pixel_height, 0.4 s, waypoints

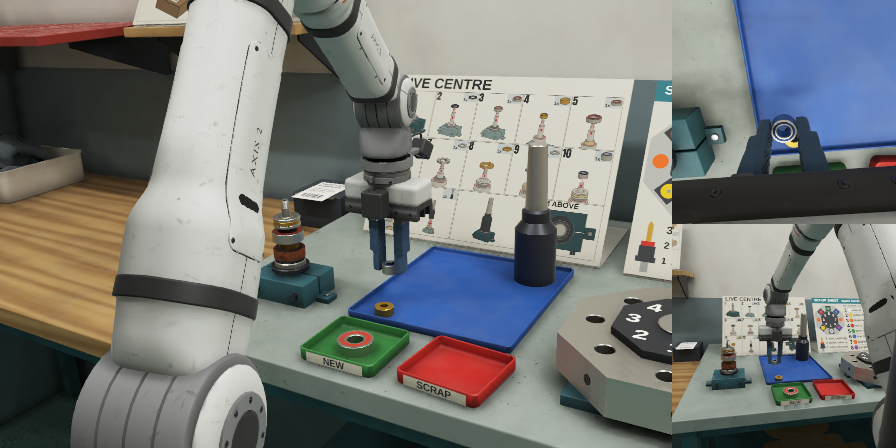R 52 381 934, 0 100 0, 83 0 -56, 23. Base. Camera 446, -2 32 95, 100 6 0

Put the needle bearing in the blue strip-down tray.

R397291020500500500477
